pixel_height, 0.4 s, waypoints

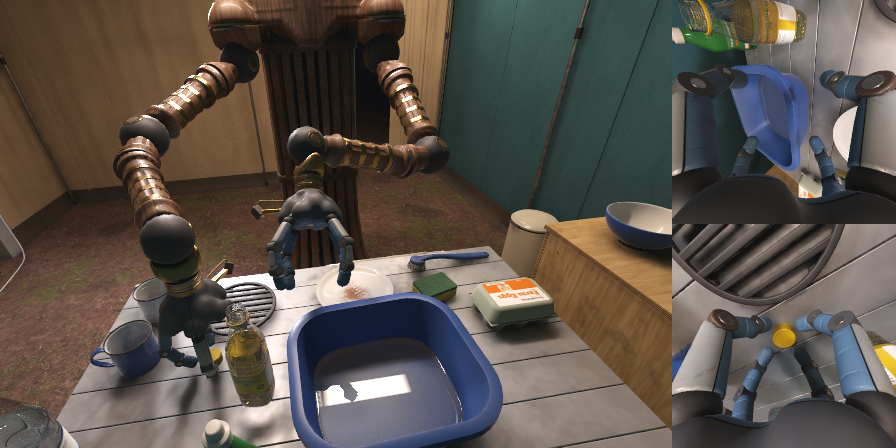R -288 558 444, 1 100 0, 40 -1 -92, 54, tips 0 -36 178, 37 0 178, 0 37 178, -37 0 178. L -63 412 493, 4 74 -67, -73 47 49, 135, tips 0 77 179, 77 0 179, 0 -77 179, -77 0 179. Camera 583, -2 50 86, 100 5 0

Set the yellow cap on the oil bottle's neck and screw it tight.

R211354018500500500492t500502501i498500501m500498501r502500501 L314278171500500500501t500500500i501500500m500499500r499500500
